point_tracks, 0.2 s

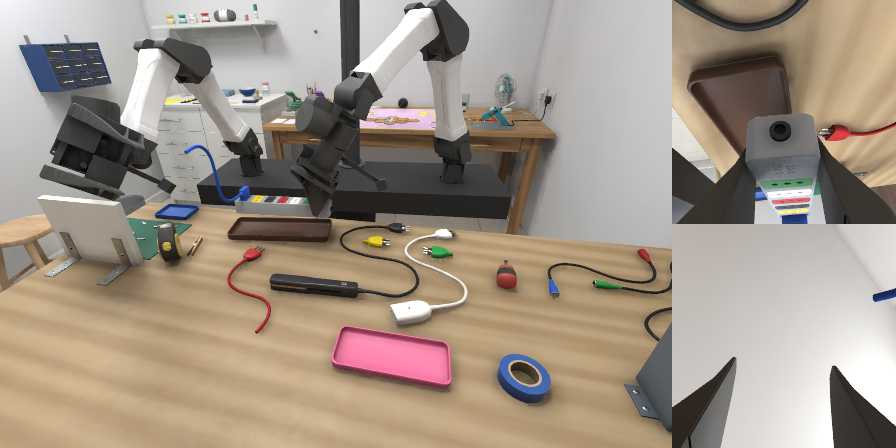R -318 -83 509, 60 22 -77, 39 -92 4, 72. L -39 -37 750, -51 75 43, -14 42 -90, 45. Camera 1227, -4 -87 -50
0: (120.2, 162.5, 0.601)
1: (116.1, 196.4, 0.507)
2: (140.9, 141.5, 0.511)
10: (345.5, 163.3, 0.698)
11: (315.2, 212.5, 0.721)
12: (320.5, 201.6, 0.779)

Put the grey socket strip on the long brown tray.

0: (120.2, 162.5, 0.601)
1: (116.3, 196.6, 0.507)
2: (140.7, 141.6, 0.511)
10: (337.2, 165.3, 0.724)
11: (308.6, 211.6, 0.753)
12: (313.0, 202.3, 0.802)
